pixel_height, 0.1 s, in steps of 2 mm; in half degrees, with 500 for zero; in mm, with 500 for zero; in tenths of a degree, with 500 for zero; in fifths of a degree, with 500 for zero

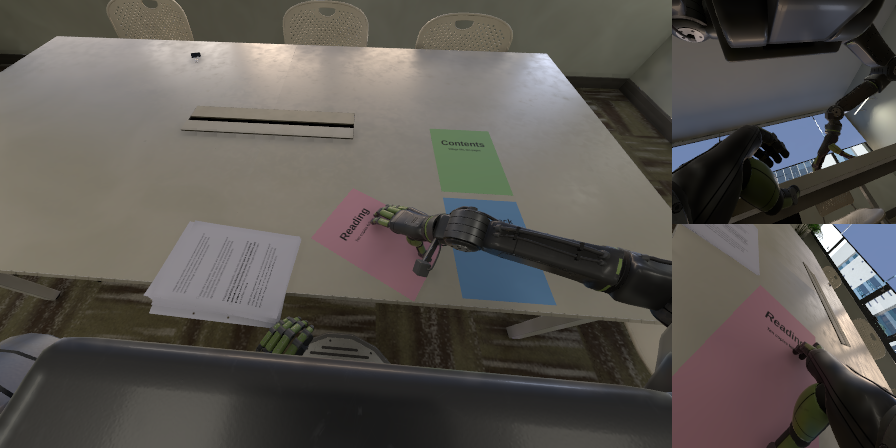R 168 580 316, 9 99 12, -73 -1 68, 96, tips 14 -37 106, 21 130 107, 3 130 108, -13 131 104, -30 124 84. L -61 574 85, 63 17 76, -1 98 -20, 40, tips 15 -19 124, 21 -75 126, 4 -74 125, -12 -74 122, -27 -76 109. Base. Head 5 58. Camera 1325, 0 84 54, 100 0 0

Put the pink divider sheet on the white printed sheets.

R399251370500482502500t504501501i500499500m501500500l500501499 L306334376500500500500t500501500i500500500m500500500r500500500l500500500 B500500500 E500500
